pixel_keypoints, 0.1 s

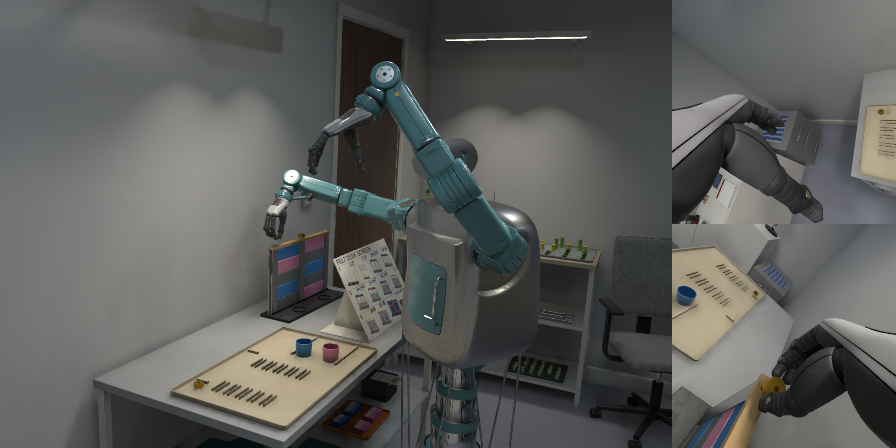R -219 43 2143, -8 99 13, -50 7 -87, 21, tips 15 17 126, 21 53 120, 5 54 118. L 4 -124 1338, -3 98 19, 94 -3 35, 96, tips 15 12 123, 21 -106 124, 4 -106 125. Base. Camera 750, 4 -98 -18

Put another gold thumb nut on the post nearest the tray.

R440469493440516495435519501t501509499i500494498m500498499 L503335500 B500500500
